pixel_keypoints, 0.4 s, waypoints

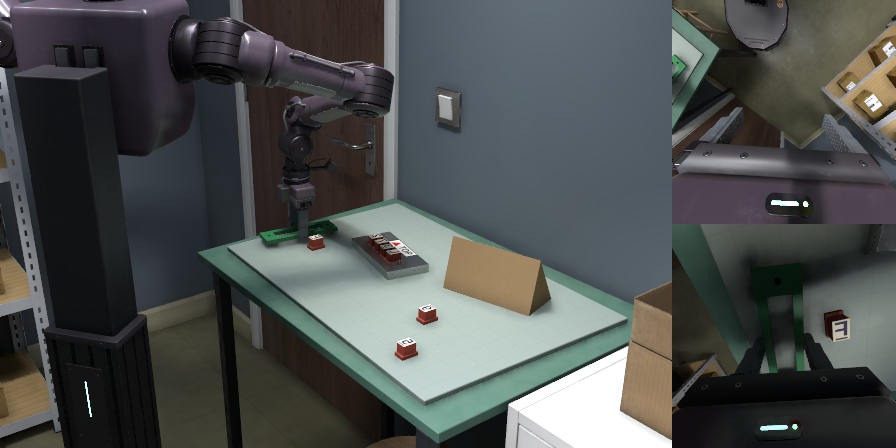R -90 10 1966, 2 92 38, 41 34 -85, 53. L -569 -368 1937, 2 92 38, -95 -10 29, 110. Base. Camera 797, -2 -92 -38

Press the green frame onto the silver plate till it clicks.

R479414476471482470491491481 L254191500 B500500500
